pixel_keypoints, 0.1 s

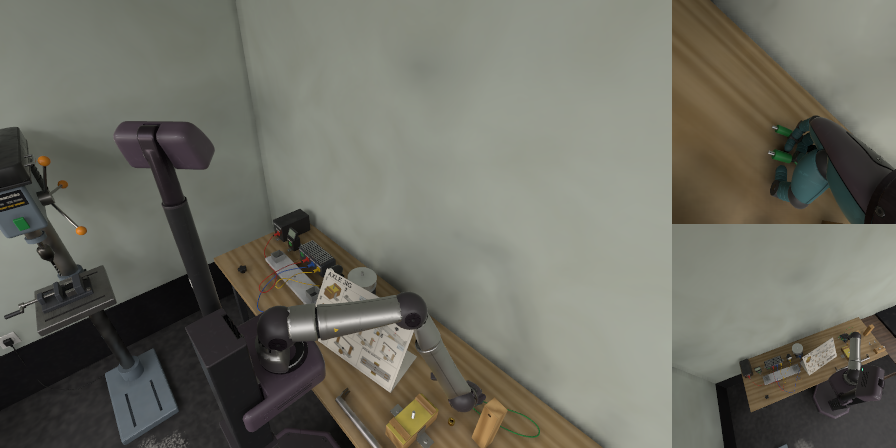R 447 628 1226, 2 81 59, 70 -43 56, 12, tips 17 28 107, 18 66 108, 6 43 74, -10 40 66, -21 39 59. Base. Camera 1229, -3 -82 -57

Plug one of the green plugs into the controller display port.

R632738503623769505626762500t500500500i500500500m500500500r500500500l500500500
